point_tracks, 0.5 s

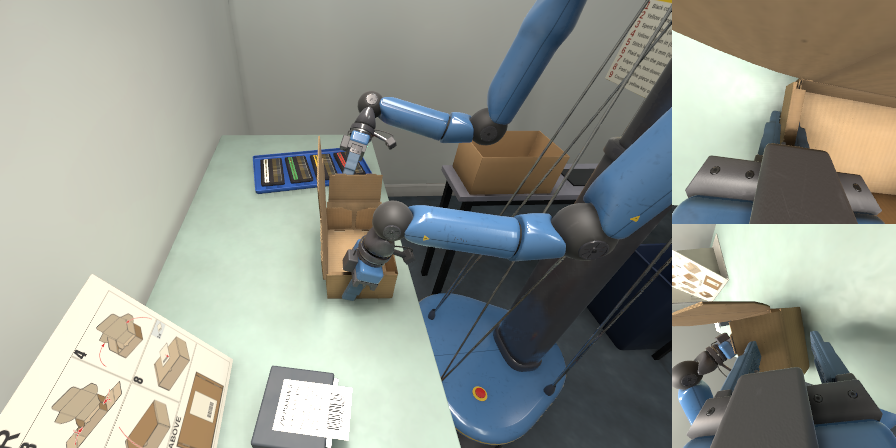R 29 -123 920, -31 95 -8, -3 8 100, 70. L 30 153 759, -34 71 62, -2 -66 75, 13. Base. Camera 635, 2 -76 -65
0: (358.8, 138.1, 0.930)
1: (346.6, 174.8, 0.875)
2: (344.7, 181.6, 0.965)
10: (369.4, 255.8, 0.685)
11: (347.9, 284.3, 0.772)
12: (348.6, 296.1, 0.747)
base: (0.000, 0.000, 0.000)

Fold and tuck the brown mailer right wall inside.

0: (360.2, 153.7, 0.890)
1: (347.5, 193.6, 0.837)
2: (345.4, 198.4, 0.927)
10: (369.9, 256.8, 0.687)
11: (348.0, 286.4, 0.770)
12: (348.6, 294.9, 0.752)
